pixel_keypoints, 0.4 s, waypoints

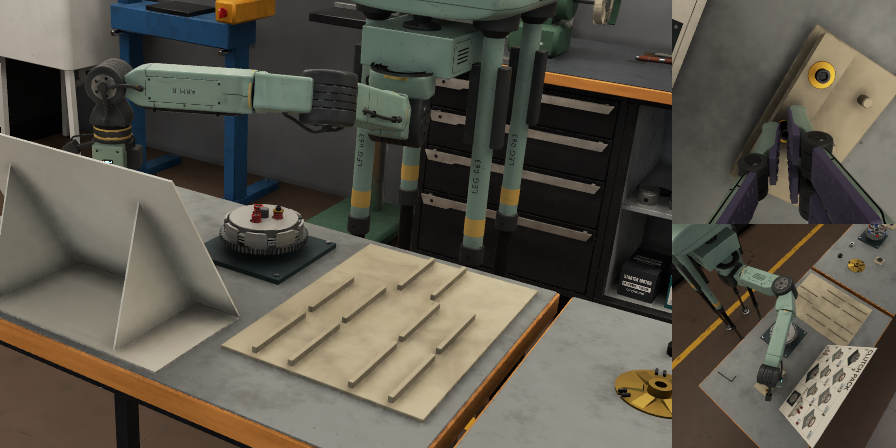R -387 -9 1576, -6 92 38, 1 -38 92, 5. Base. Camera 655, 5 -92 -38

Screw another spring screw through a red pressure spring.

R282339483283441485286436482
